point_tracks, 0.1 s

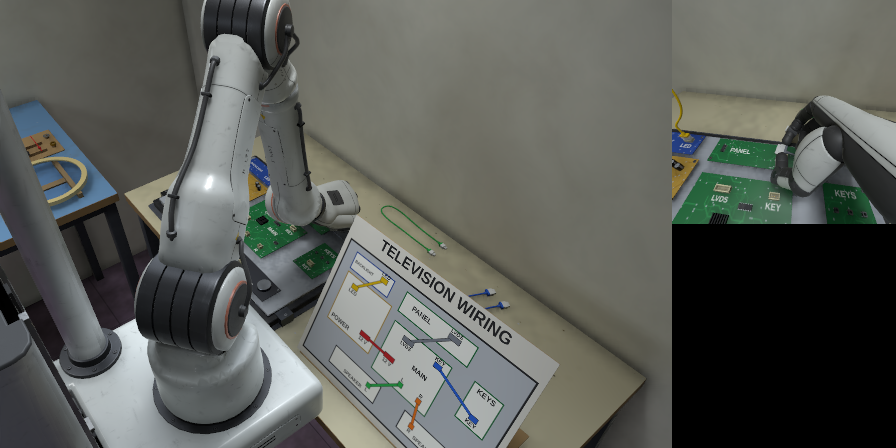R -38 -22 1401, -26 32 91, 87 -33 36, 7, tips 25 45 155, 25 84 157, 9 62 96, -14 59 86, -31 57 77. Base. Camera 967, 0 -74 -67
0: (331.5, 194.9, 1.292)
1: (313.6, 215.5, 1.396)
2: (323.7, 211.7, 1.406)
3: (0.025, 0.045, 0.155)
4: (0.025, 0.084, 0.157)
5: (0.009, 0.062, 0.096)
6: (-0.014, 0.059, 0.086)
7: (-0.031, 0.057, 0.077)
base: (0.000, 0.000, 0.000)

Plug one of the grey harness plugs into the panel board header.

0: (331.6, 197.1, 1.295)
1: (314.2, 217.4, 1.400)
2: (323.3, 214.0, 1.409)
3: (0.025, 0.047, 0.154)
4: (0.026, 0.082, 0.156)
5: (0.009, 0.062, 0.097)
6: (-0.014, 0.059, 0.085)
7: (-0.030, 0.057, 0.077)
